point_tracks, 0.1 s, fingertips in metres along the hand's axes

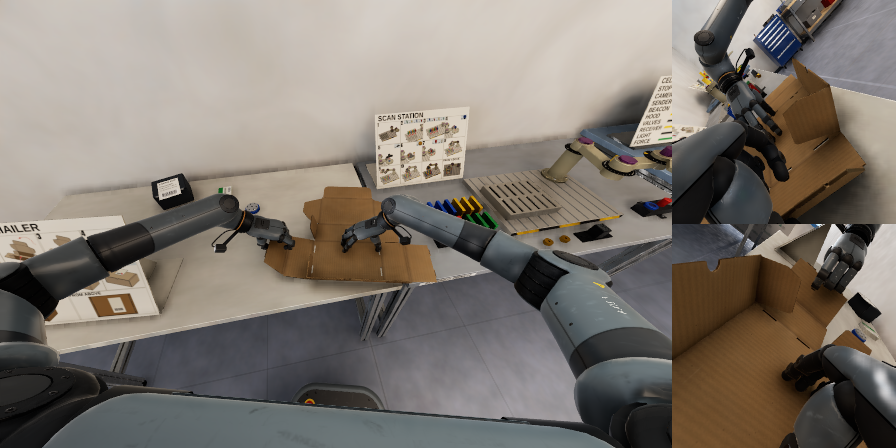R 90 84 783, -3 64 77, -100 -6 0, 96, tips 17 -9 122, 29 106 123, 6 107 124, -18 107 121. L -175 74 725, 16 55 82, -99 13 11, 23, tips 18 -15 108, 26 -65 109, 6 -44 75, -13 -40 67. Base. Head 4 50. Camera 666, 0 -65 -76
0: (365.5, 225.4, 0.691)
1: (377.3, 247.9, 0.783)
2: (344.2, 246.0, 0.783)
3 thumb: (0.017, -0.009, 0.122)
4 index: (0.029, 0.106, 0.123)
5 middle: (0.006, 0.107, 0.124)
6 ring: (-0.018, 0.107, 0.121)
10: (265.3, 226.0, 0.626)
11: (274.4, 246.7, 0.727)
12: (287.1, 245.1, 0.722)
13 thumb: (0.018, -0.015, 0.108)
14 index: (0.026, -0.065, 0.109)
15 middle: (0.006, -0.044, 0.075)
16 ring: (-0.013, -0.040, 0.067)
base: (0.000, 0.000, 0.000)
head: (0.064, 0.868)

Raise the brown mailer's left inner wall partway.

0: (364.2, 228.2, 0.701)
1: (376.9, 250.4, 0.791)
2: (344.0, 248.8, 0.794)
3 thumb: (0.019, -0.007, 0.122)
4 index: (0.029, 0.106, 0.124)
5 middle: (0.006, 0.111, 0.125)
10: (267.3, 225.4, 0.623)
11: (275.6, 245.3, 0.725)
12: (287.9, 244.0, 0.722)
14 index: (0.026, -0.060, 0.109)
